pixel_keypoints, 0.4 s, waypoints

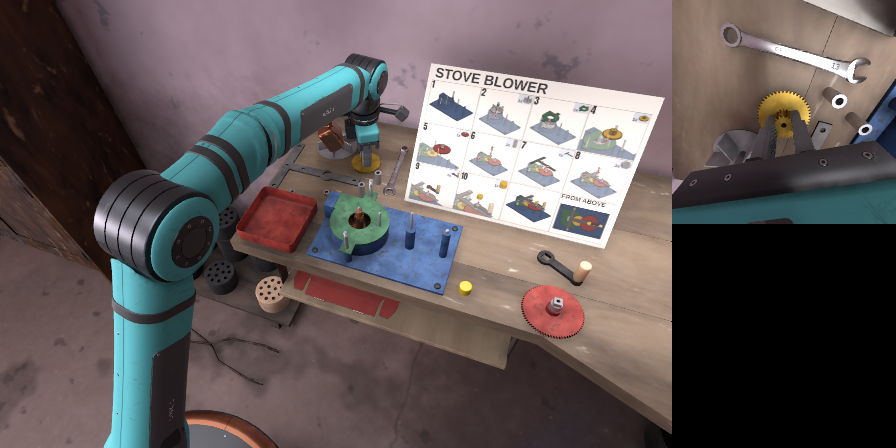R 73 -163 1103, 7 63 77, 13 76 -63, 21. Camera 1583, -7 -63 -77

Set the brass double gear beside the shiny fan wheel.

R527341500526388505531412494
